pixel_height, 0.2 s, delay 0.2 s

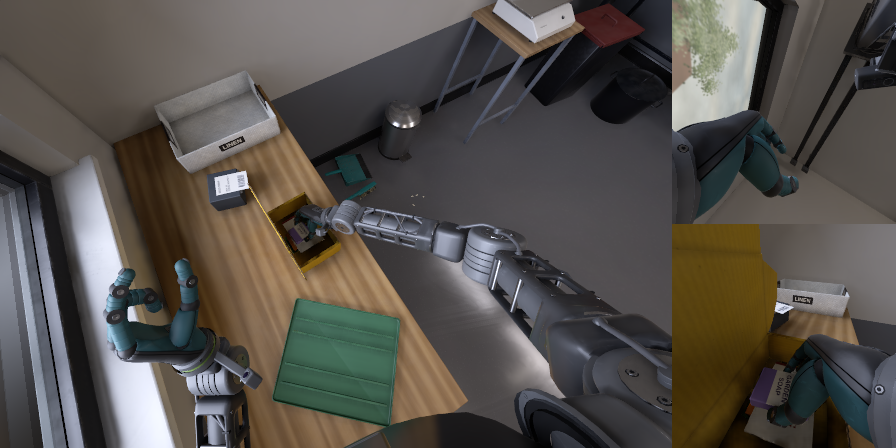R -116 828 317, -41 86 -29, -56 1 83, 35, tips 15 11 124, 15 76 125, 6 45 63, -10 43 55. L -206 302 61, 16 -54 83, 57 73 36, 25, tips 15 -19 124, 16 -75 126, 6 -44 74, -10 -40 66. Base. Head -22 68. Camera 898, 0 93 38, 100 0 0

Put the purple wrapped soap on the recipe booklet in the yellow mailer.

R301232044501501499485t501508500i501492499m500500500r500500501 L155274595500500500499t500500500i499501500m500500500r500500500 B500500500
